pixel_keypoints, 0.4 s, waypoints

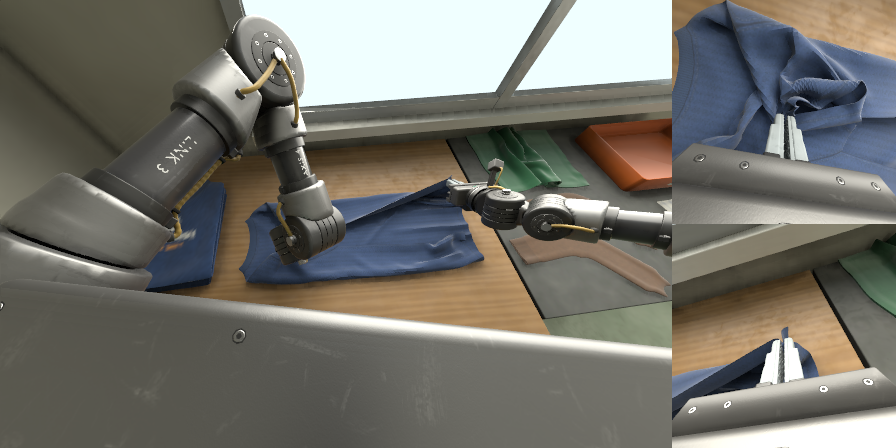R 360 -125 693, -8 -45 89, 100 -8 5, 4. L -95 43 641, -6 4 100, 99 -11 6, 4. Base. Head 6 60. Camera 611, 0 -50 -87

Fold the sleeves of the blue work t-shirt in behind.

R635435514606425517616424518 L462522500471520500460521499 B500500500 E499500
